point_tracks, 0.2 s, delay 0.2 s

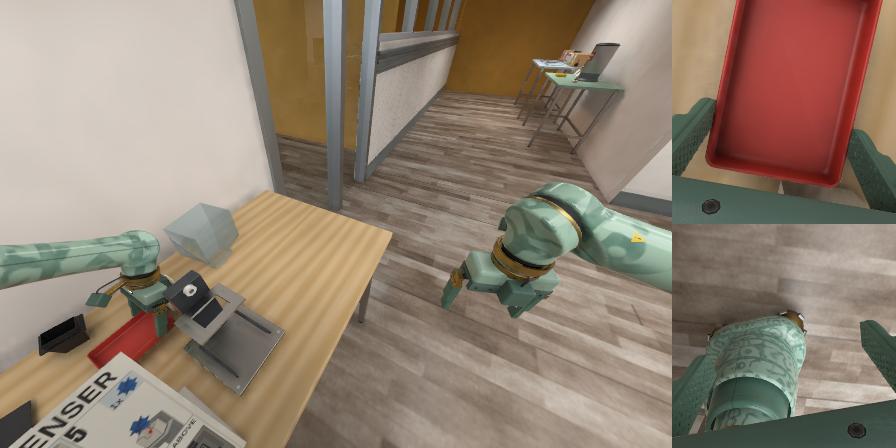R 267 152 416, 0 75 66, 99 10 -11, 110. L -474 244 567, -18 91 37, -88 -32 35, 99. Base. Camera 611, 0 -75 -66
0: (512.6, 263.5, 0.337)
1: (442.5, 299.9, 0.423)
2: (516.8, 309.5, 0.409)
10: (141.5, 280.6, 0.523)
11: (134.5, 308.7, 0.588)
12: (162.1, 330.8, 0.546)
base: (0.000, 0.000, 0.000)

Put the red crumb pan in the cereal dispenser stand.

0: (512.9, 263.7, 0.337)
1: (442.6, 300.0, 0.423)
2: (516.9, 309.6, 0.408)
10: (123.6, 257.7, 0.480)
11: (119.1, 292.0, 0.543)
12: (145.6, 312.2, 0.505)
